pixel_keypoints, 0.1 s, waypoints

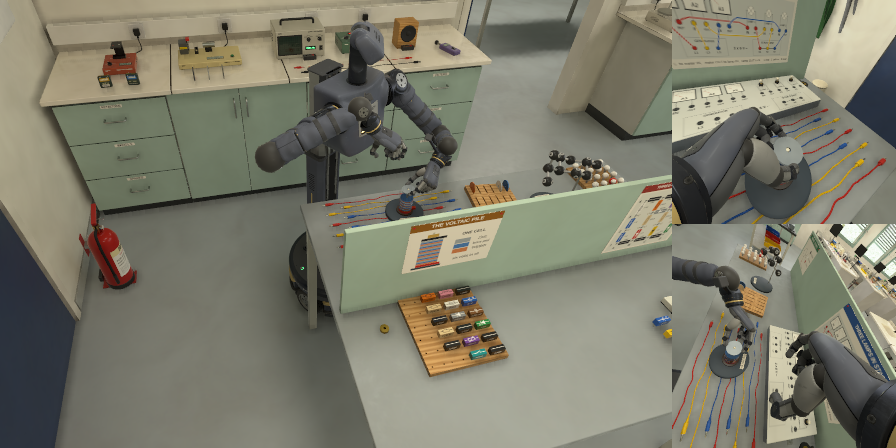R 175 -226 1511, -2 63 77, 99 12 -7, 40, tips 15 9 116, 15 85 117, 7 43 74, -10 40 66, -22 39 60. L 287 -137 1739, -72 51 46, -4 -70 71, 29, tips 15 -17 124, 15 -76 125, 6 -45 65, -10 -42 58, -22 -41 53. Base. Camera 1238, 3 -71 -70

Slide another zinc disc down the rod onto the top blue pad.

R554357500540398500560401500t500500500i500501501m500500500r500500500l500500500 L598418497572439494573448500t501494499i501507499m500500500r499500501l501501501 B500500500
